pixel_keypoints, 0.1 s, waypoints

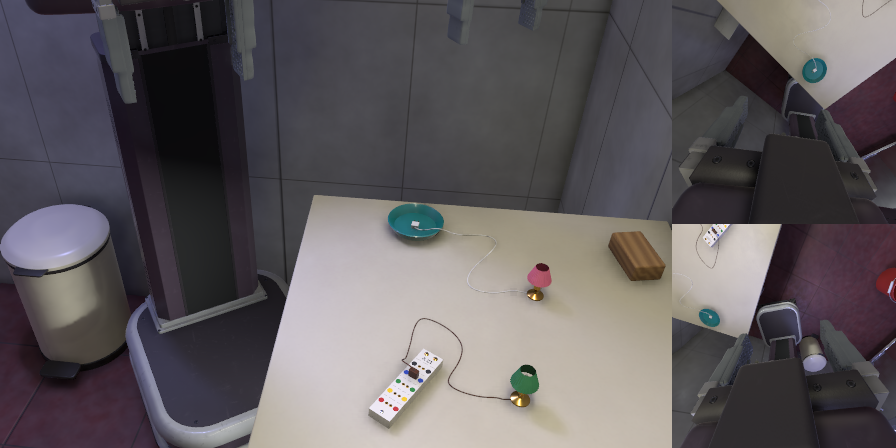R -131 -132 576, -1 79 61, -89 27 -36, 94. L 188 -237 778, -1 79 61, -89 27 -36, 94. Camera 551, 1 -79 -61

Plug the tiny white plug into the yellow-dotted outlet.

R329100500390262488309285513 L674094500631208509681194491
